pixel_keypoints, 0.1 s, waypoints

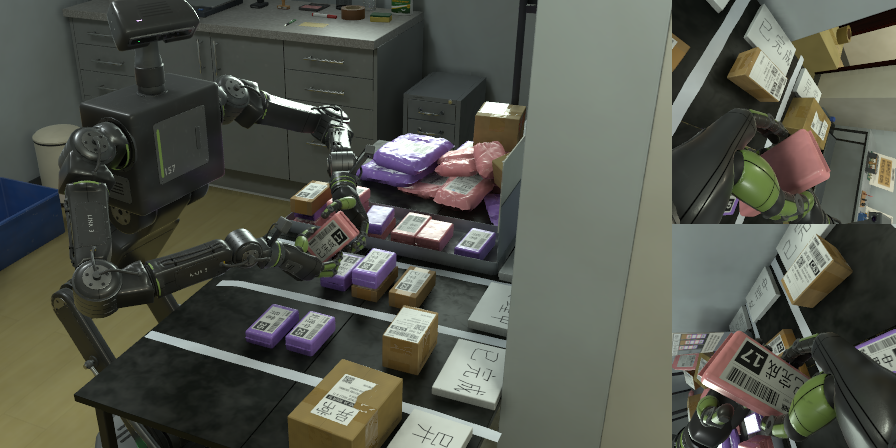R -23 46 1824, 45 -39 80, 65 76 -1, 60, tips 14 7 124, 24 82 125, 6 82 125, -10 41 57, -22 41 52. L 8 12 1809, -43 41 -80, -66 -75 -3, 75, tips 15 -3 125, 24 -94 126, 6 -93 126, -10 -42 57, -22 -41 51. Base. Camera 1073, -2 -89 -45

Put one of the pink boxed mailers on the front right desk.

R460567497477515497496548497t502534494i499482497m499482496r500500500l500500500 L529466514490469515523525515t500509500i500495500m500495500r500501505l501502505 B499500500
